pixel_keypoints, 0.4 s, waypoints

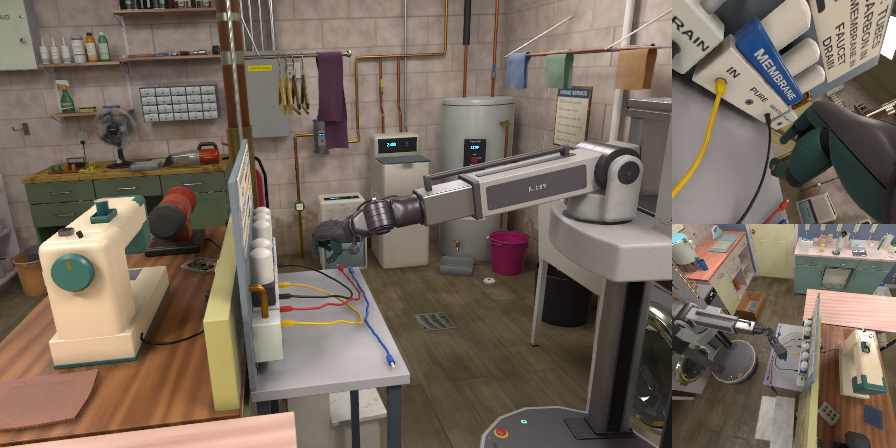R -38 87 1327, -19 71 68, -87 -43 22, 10, tips 15 27 122, 15 68 123, 6 36 87, -8 31 79, -18 32 71. Base. Camera 591, -4 -95 -30

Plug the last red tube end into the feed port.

R502505558498539570490536564t500500500i500500501m500500500r500500500l500500501 B500500500
